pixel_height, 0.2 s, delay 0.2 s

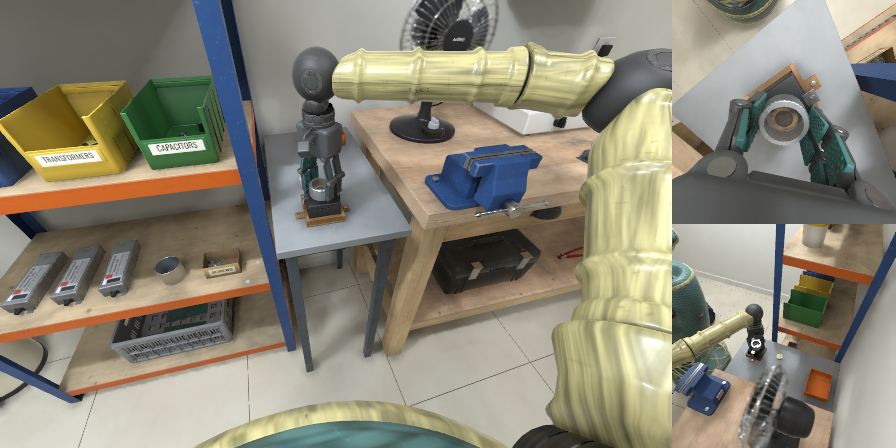R -34 367 536, 0 100 0, -80 0 60, 55. Base. Camera 450, 0 67 74, 100 0 0

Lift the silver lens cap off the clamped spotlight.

R320183086500407500490 B500500500
